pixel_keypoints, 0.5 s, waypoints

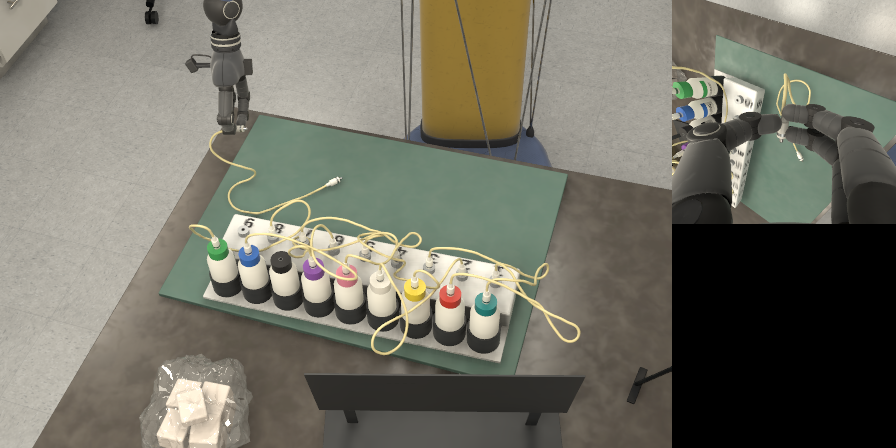R -217 -201 1963, 2 87 50, 10 -49 86, 2, tips 0 -14 160, 15 7 160, -15 13 161. Base. Camera 1548, -8 -64 -77

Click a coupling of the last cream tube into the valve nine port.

R393285497395372490400369486t500516490i500489493m500486492 B500500500
